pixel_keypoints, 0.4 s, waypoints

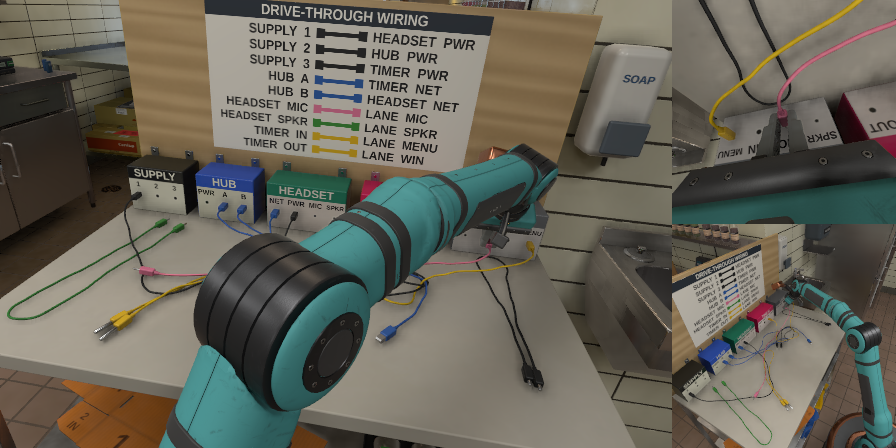R 331 36 926, 3 54 84, -99 -12 11, 12. Base. Camera 490, 6 -89 -46

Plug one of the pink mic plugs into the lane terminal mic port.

R667473512655521511646519510 B500500500
